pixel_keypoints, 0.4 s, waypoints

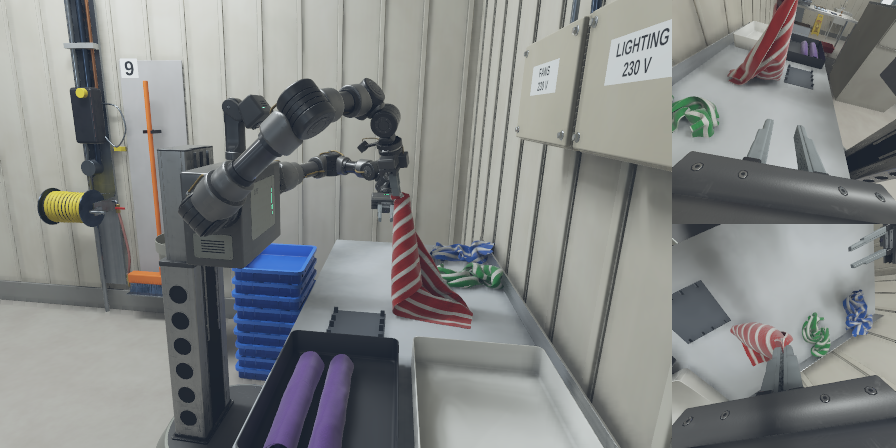R 172 -95 1224, 20 84 50, 33 -54 78, 2. L 180 -22 1555, -10 67 -73, -99 -3 10, 30. Base. Camera 558, 1 -97 -25

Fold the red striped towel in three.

R547372509553433510556425515 L549459501541489501555490501
